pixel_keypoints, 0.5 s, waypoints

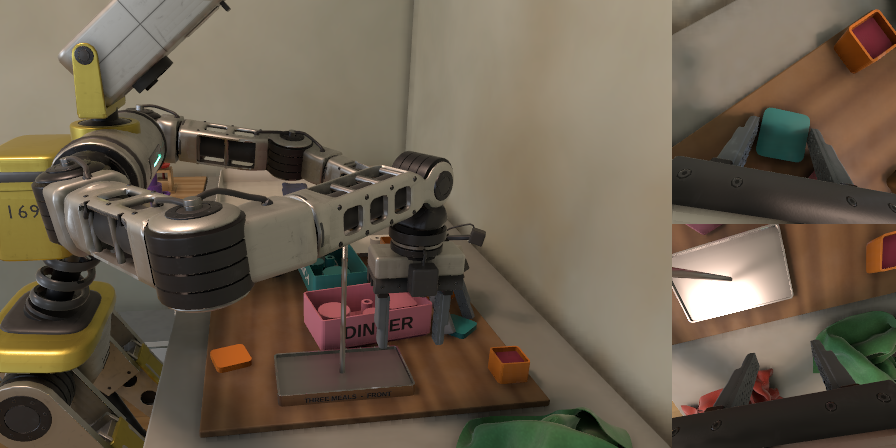R 96 144 751, -2 94 34, 99 -3 15, 63. L 216 169 1024, 33 94 3, -64 25 -73, 59. Base. Camera 1310, 2 -94 -34

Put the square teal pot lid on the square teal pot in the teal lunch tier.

L598548501615648516624636486 B500500500
